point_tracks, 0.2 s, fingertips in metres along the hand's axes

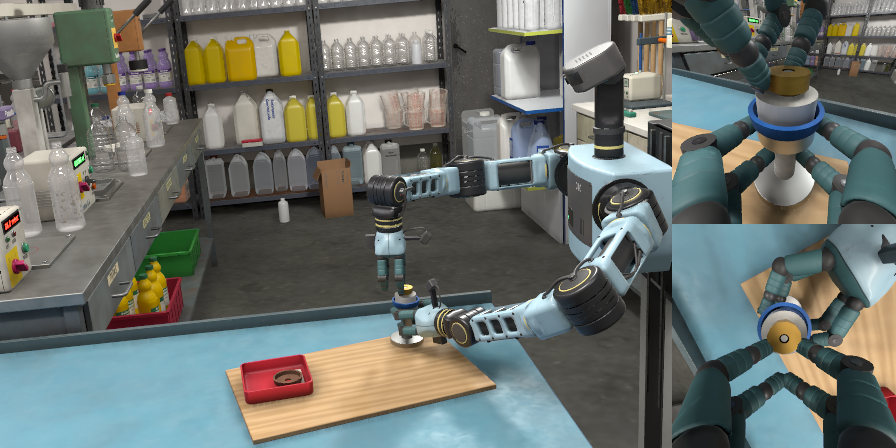R 127 140 1783, 8 96 27, -14 28 -95, 18, tips 18 -16 129, 19 18 130, -19 5 126, -19 -5 126. L 158 205 1794, -51 -1 86, 84 -21 50, 44, tips 19 32 130, 19 -28 130, -19 -15 131, -19 18 130. Base. Camera 771, -8 -96 -27
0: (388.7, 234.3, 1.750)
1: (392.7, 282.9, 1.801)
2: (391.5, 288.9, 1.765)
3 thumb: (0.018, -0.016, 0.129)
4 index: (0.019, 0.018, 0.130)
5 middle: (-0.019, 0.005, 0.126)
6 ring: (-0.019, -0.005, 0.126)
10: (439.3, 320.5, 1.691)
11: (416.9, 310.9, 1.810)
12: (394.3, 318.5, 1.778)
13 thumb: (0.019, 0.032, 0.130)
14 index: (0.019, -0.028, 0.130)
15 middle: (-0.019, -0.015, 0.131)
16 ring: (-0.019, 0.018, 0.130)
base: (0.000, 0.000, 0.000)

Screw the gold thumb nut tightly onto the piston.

0: (389.8, 234.4, 1.751)
1: (394.1, 284.1, 1.795)
2: (392.2, 287.7, 1.774)
3 thumb: (0.019, 0.008, 0.118)
4 index: (0.016, -0.021, 0.105)
5 middle: (-0.019, -0.017, 0.111)
6 ring: (-0.019, 0.017, 0.111)
10: (438.3, 320.9, 1.691)
11: (413.2, 312.1, 1.806)
12: (395.9, 318.2, 1.782)
13 thumb: (0.019, -0.005, 0.116)
14 index: (0.018, 0.024, 0.092)
15 middle: (-0.019, 0.032, 0.091)
16 ring: (-0.018, -0.030, 0.093)
